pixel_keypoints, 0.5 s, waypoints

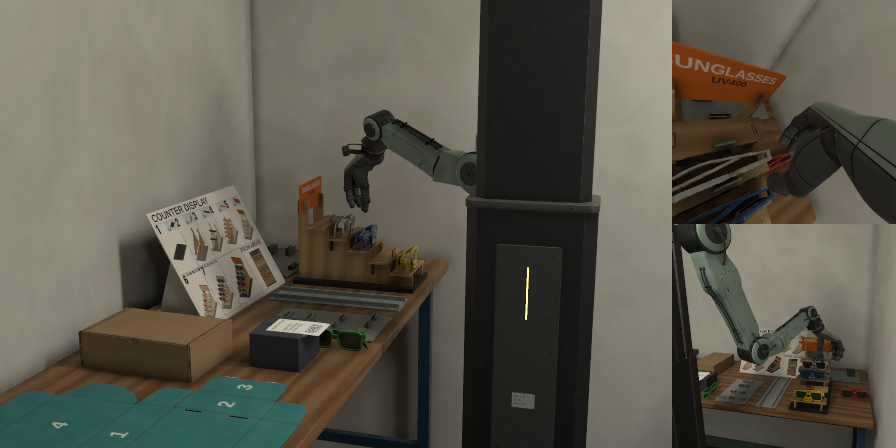R 65 -57 2410, 6 97 24, -38 -20 90, 50, tips 20 21 149, 27 89 150, 5 90 150, -16 88 145. Base. Camera 656, -1 -98 -21

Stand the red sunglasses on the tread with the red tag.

R526423526536485532521480523t500505500i500496500m500498500r500500500 B501500500
